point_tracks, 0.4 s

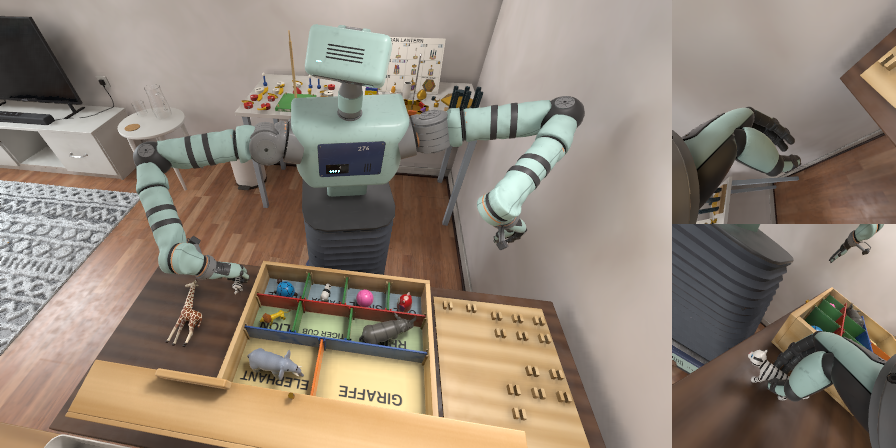R -292 163 934, 1 51 86, 100 -1 -1, 12, tips 13 26 104, 20 50 105, 6 50 105. L 461 43 870, -4 50 87, -98 15 -12, 15, tips 13 -25 104, 20 -53 105, 5 -53 105. Base. Camera 818, -1 -70 -71
0: (224.7, 261.4, 0.831)
1: (232.0, 277.7, 0.934)
2: (242.7, 277.6, 0.934)
3: (0.013, 0.026, 0.104)
4: (0.020, 0.050, 0.105)
5: (0.006, 0.050, 0.105)
10: (525.2, 216.2, 0.766)
11: (495.1, 239.4, 0.868)
12: (506.7, 237.4, 0.872)
13: (0.013, -0.025, 0.104)
14: (0.020, -0.053, 0.105)
15: (0.005, -0.053, 0.105)
base: (0.000, 0.000, 0.000)

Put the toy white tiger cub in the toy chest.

0: (218.7, 245.4, 0.781)
1: (229.1, 264.5, 0.884)
2: (236.2, 264.4, 0.884)
3: (0.014, 0.038, 0.100)
4: (0.019, 0.044, 0.102)
5: (0.005, 0.043, 0.102)
10: (525.3, 216.1, 0.766)
11: (495.2, 239.3, 0.868)
12: (506.7, 237.4, 0.872)
13: (0.013, -0.026, 0.104)
14: (0.020, -0.054, 0.106)
15: (0.005, -0.054, 0.105)
